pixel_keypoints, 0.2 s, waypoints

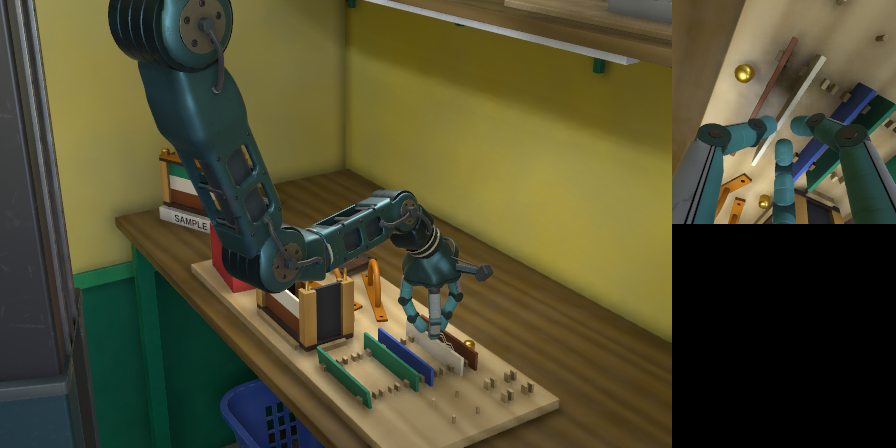R 161 171 1477, 6 90 42, -86 27 -44, 17, tips 0 -17 152, 14 8 152, -15 8 153. Base. Camera 813, -1 -92 -39

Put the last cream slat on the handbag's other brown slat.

R593567504602656503588666505i501500500m500500499 B500500500
